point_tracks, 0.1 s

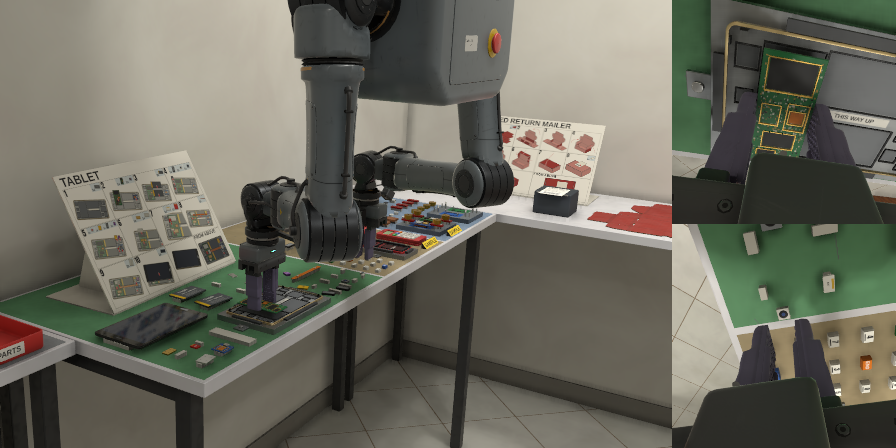R 66 68 1816, -3 97 25, -87 -15 48, 18. L -149 154 1529, -3 97 26, 50 -21 84, 41. Base. Camera 583, 3 -97 -26
0: (364.5, 202.7, 1.786)
1: (369.5, 252.9, 1.807)
2: (355.5, 250.2, 1.825)
10: (261.5, 242.3, 1.498)
11: (269.7, 295.0, 1.555)
12: (251.9, 303.9, 1.503)
base: (0.000, 0.000, 0.000)

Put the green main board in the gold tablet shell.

10: (261.7, 244.4, 1.498)
11: (269.5, 297.2, 1.554)
12: (252.4, 305.8, 1.504)
